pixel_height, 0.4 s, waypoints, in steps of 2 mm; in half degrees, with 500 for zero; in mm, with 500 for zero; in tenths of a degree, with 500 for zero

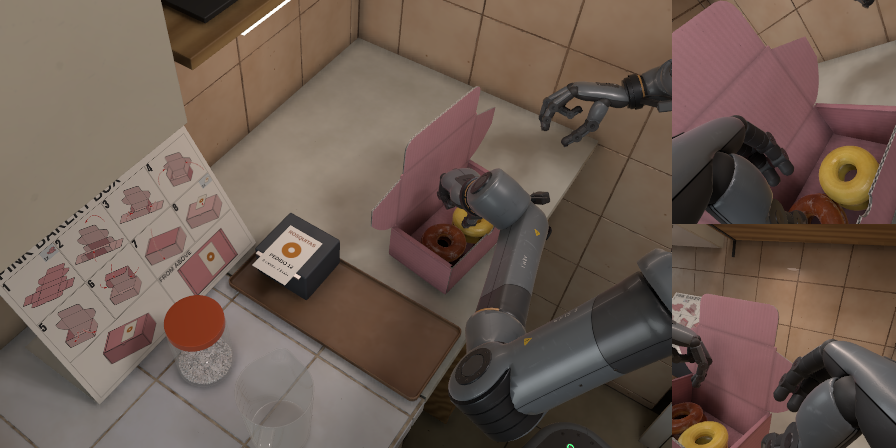R 427 908 963, -55 77 -31, -80 -38 47, 32, tips 17 23 124, 26 71 124, 6 71 125, -13 40 67. L 237 975 821, -1 99 11, 28 11 -96, 36, tips 17 -21 123, 26 -74 125, 6 -73 124, -13 -40 66. Base. Camera 1995, 0 78 63, 100 -1 0

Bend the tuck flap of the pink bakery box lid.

R511083586453506511503t500498500i500502500m500502500r500500500 L479220510492449498496t500500500i500502500m500501500r500500500 B500500500
